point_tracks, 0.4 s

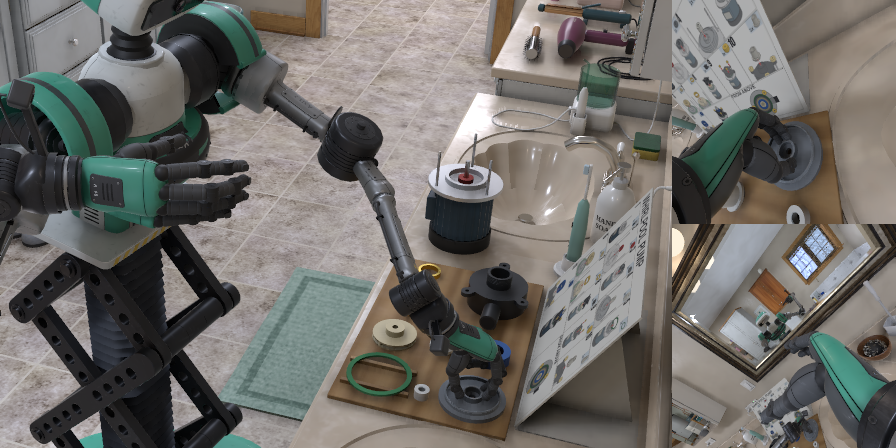R -145 -76 1077, 74 -29 61, 67 34 -65, 96, tips 15 -12 123, 21 106 124, 4 106 125, -13 107 122, -28 104 102. L 225 276 1592, -1 86 51, -99 5 -11, 28, tips 15 -27 124, 24 -68 125, 6 -70 125, -10 -40 64, -21 -39 58. Base. Camera 1077, 4 -86 -51
0: (110.9, 183.3, 1.003)
1: (176.1, 140.4, 1.115)
2: (236.8, 171.4, 1.039)
3: (0.015, -0.012, 0.123)
4: (0.021, 0.106, 0.124)
5: (0.004, 0.106, 0.125)
6: (-0.013, 0.107, 0.122)
7: (-0.028, 0.104, 0.102)
10: (477.7, 332.0, 1.530)
11: (457.1, 391.0, 1.589)
12: (485.3, 388.9, 1.595)
13: (0.015, -0.027, 0.124)
14: (0.024, -0.068, 0.125)
15: (0.006, -0.070, 0.125)
16: (-0.010, -0.040, 0.064)
17: (-0.021, -0.039, 0.058)
base: (0.000, 0.000, 0.000)

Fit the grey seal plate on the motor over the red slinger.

0: (111.2, 183.2, 1.003)
1: (176.3, 140.4, 1.115)
2: (237.1, 171.4, 1.039)
10: (479.0, 319.0, 1.517)
11: (463.0, 378.6, 1.578)
12: (482.1, 377.1, 1.581)
13: (0.015, -0.041, 0.120)
14: (0.023, -0.061, 0.123)
15: (0.006, -0.064, 0.123)
16: (-0.009, -0.040, 0.059)
17: (-0.020, -0.040, 0.054)
base: (0.000, 0.000, -0.001)
